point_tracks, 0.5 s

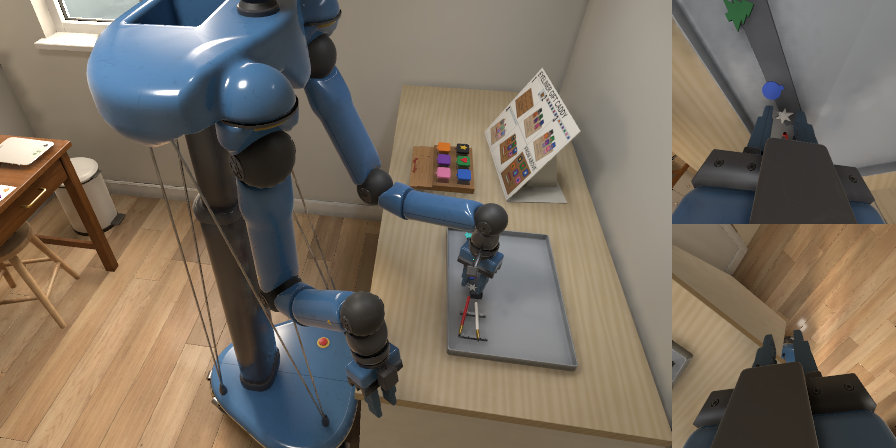R 89 343 932, 20 86 48, -76 44 -47, 28. L 356 155 1257, 1 74 67, 77 42 -48, 32. Base. Camera 1840, -1 -74 -67
0: (371.2, 356.4, 0.875)
1: (390.1, 394.1, 0.943)
2: (372.2, 409.3, 0.921)
10: (481.2, 250.4, 1.177)
11: (481.6, 287.8, 1.245)
12: (463.4, 278.2, 1.270)
base: (0.000, 0.000, 0.000)

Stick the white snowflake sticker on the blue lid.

0: (371.2, 356.2, 0.875)
1: (390.0, 394.0, 0.944)
2: (372.2, 409.2, 0.921)
10: (481.1, 251.4, 1.179)
11: (481.4, 288.8, 1.247)
12: (463.3, 279.1, 1.272)
